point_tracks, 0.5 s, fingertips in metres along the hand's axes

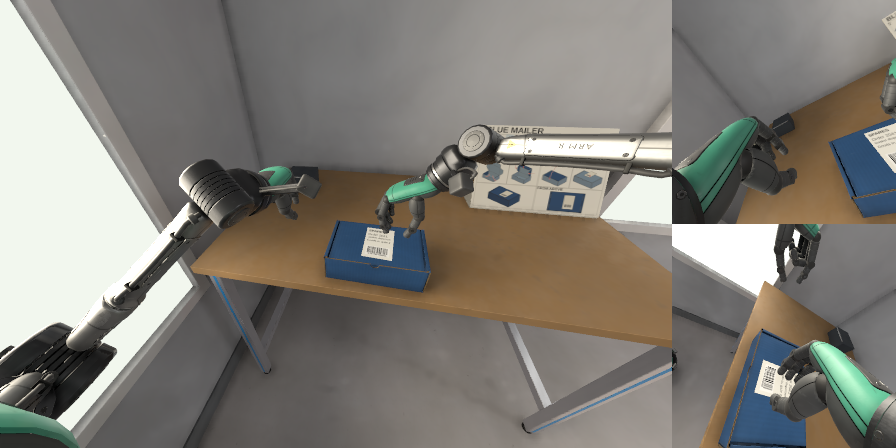R 137 12 501, 2 80 60, -89 -26 37, 30, tips 16 25 124, 21 69 125, 4 69 125, -13 70 121, -28 72 109. L -89 -37 477, 17 47 87, -1 88 -47, 12, tips 15 -28 125, 15 -66 125, 6 -44 74, -10 -40 66, -21 -39 60. Base. Camera 481, -2 -80 -61
0: (405.4, 179.5, 0.429)
1: (407.4, 231.6, 0.492)
2: (385.4, 225.6, 0.510)
3 thumb: (0.016, 0.025, 0.124)
4 index: (0.021, 0.069, 0.125)
5 middle: (0.004, 0.069, 0.125)
6 ring: (-0.013, 0.070, 0.121)
7 little: (-0.028, 0.072, 0.109)
10: (269.6, 167.3, 0.373)
11: (292.7, 212.1, 0.470)
12: (294.1, 199.5, 0.485)
13 thumb: (0.015, -0.028, 0.125)
14 index: (0.015, -0.066, 0.125)
15 middle: (0.006, -0.044, 0.074)
16 ring: (-0.010, -0.040, 0.066)
17 little: (-0.021, -0.039, 0.060)
base: (0.000, 0.000, 0.000)

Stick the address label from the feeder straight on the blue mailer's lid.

0: (480.0, 168.8, 0.367)
1: (471.5, 230.2, 0.429)
2: (443.7, 223.5, 0.448)
3 thumb: (0.015, 0.025, 0.124)
4 index: (0.021, 0.069, 0.126)
7 little: (-0.028, 0.073, 0.109)
10: (270.2, 167.5, 0.374)
11: (293.0, 212.2, 0.470)
12: (294.4, 199.6, 0.485)
13 thumb: (0.015, -0.028, 0.124)
14 index: (0.015, -0.065, 0.125)
15 middle: (0.006, -0.044, 0.075)
17 little: (-0.021, -0.039, 0.059)
